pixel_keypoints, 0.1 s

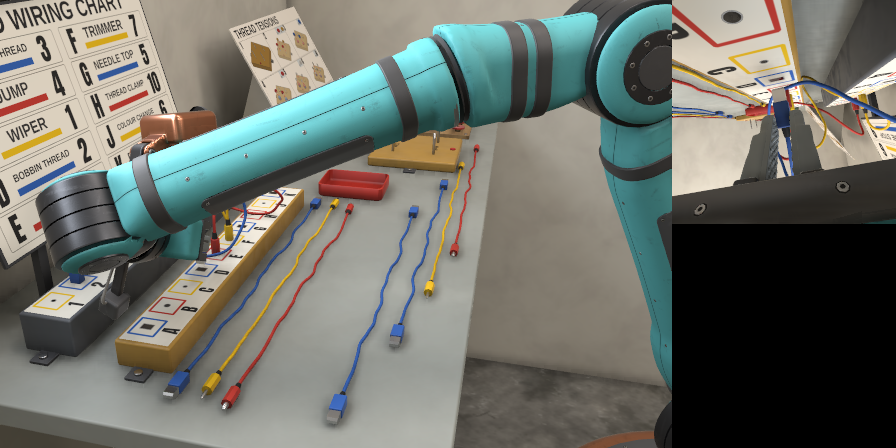R -183 24 858, 24 11 96, -96 -10 25, 13. Base. Camera 455, 0 -91 -41

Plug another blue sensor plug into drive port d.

R311520503366534504352532501
